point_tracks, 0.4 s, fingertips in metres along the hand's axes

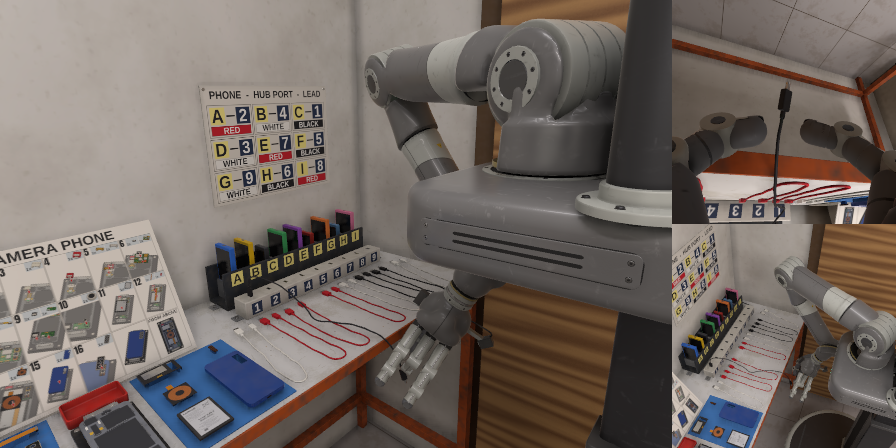R 156 286 869, -43 80 42, -44 23 -87, 27, tips 0 -26 158, 30 124 157, 0 24 160, -30 124 157. Base. Camera 1267, -4 -96 -27
0: (440.0, 319.3, 0.818)
1: (412.4, 353.6, 0.889)
2: (406.1, 365.0, 0.848)
3 thumb: (0.000, -0.026, 0.158)
4 index: (0.030, 0.124, 0.157)
5 middle: (0.000, 0.024, 0.160)
6 ring: (-0.030, 0.124, 0.157)
base: (0.000, 0.000, 0.000)

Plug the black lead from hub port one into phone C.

0: (419.1, 312.1, 0.833)
1: (407.7, 355.0, 0.893)
2: (399.5, 365.6, 0.854)
3 thumb: (0.000, -0.027, 0.158)
